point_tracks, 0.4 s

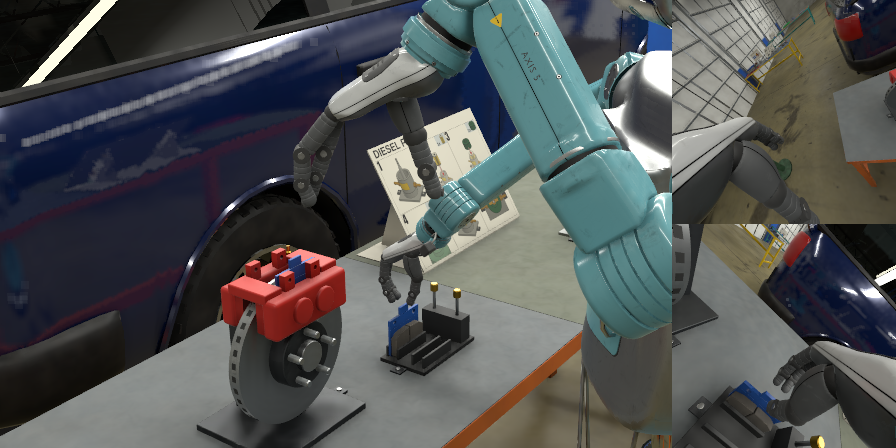R 123 134 1858, 4 93 36, -77 -20 60, 20, tips 15 29 124, 24 64 126, 6 65 126. L 34 -34 947, 4 93 37, 100 -1 -8, 96, tips 15 12 123, 21 -106 124, 4 -106 125. Base. Camera 923, -4 -93 -36
0: (399.9, 235.4, 1.814)
1: (410.1, 297.8, 1.846)
2: (392.5, 292.6, 1.870)
3: (0.015, 0.029, 0.124)
4: (0.024, 0.064, 0.126)
5: (0.006, 0.065, 0.126)
10: (366.9, 61.7, 0.903)
11: (432.2, 185.8, 0.943)
12: (310.0, 187.8, 0.952)
13: (0.015, 0.012, 0.123)
14: (0.021, -0.106, 0.124)
15: (0.004, -0.106, 0.125)
base: (0.000, 0.000, 0.000)

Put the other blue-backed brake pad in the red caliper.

0: (400.7, 249.9, 1.824)
1: (410.7, 311.7, 1.855)
2: (393.2, 306.3, 1.880)
5: (0.006, 0.064, 0.126)
10: (366.9, 61.8, 0.903)
11: (432.2, 185.8, 0.943)
12: (310.0, 187.8, 0.952)
